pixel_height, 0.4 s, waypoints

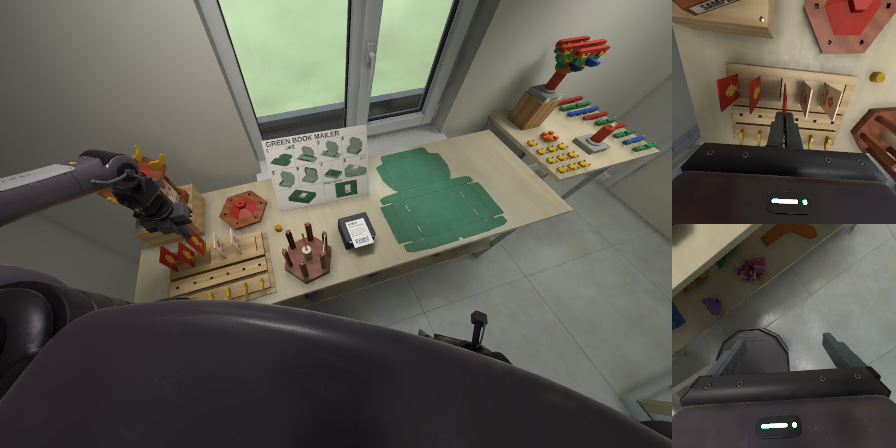R 294 682 48, 7 94 33, 97 0 -22, 110. L -472 624 344, 0 100 1, 95 0 31, 2. Base. Camera 822, 0 85 52, 100 0 0

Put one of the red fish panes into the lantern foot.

R443339139500500500500 L196216278499487500498 B500500500
